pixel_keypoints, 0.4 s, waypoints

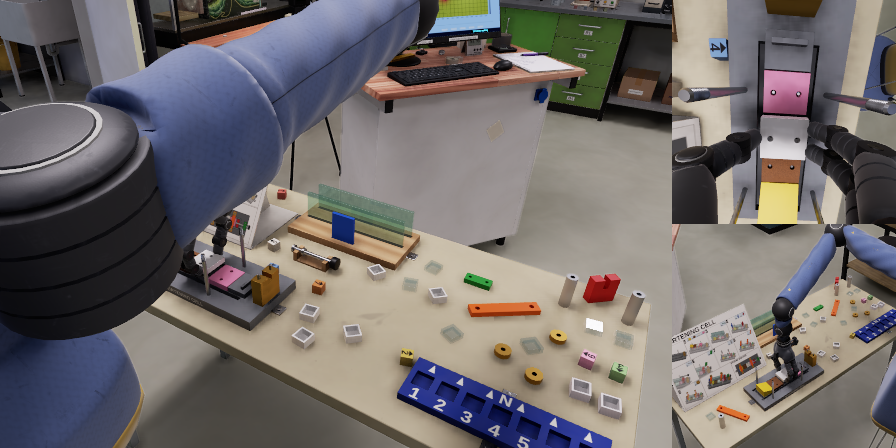R -287 71 1122, -2 85 52, -51 44 -74, 54, tips 0 -39 176, 15 38 178, -15 38 178. Base. Camera 727, 2 -85 -53

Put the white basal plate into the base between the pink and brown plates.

R363483504379543500361563511t500513498i500490498m500490498 B500500500
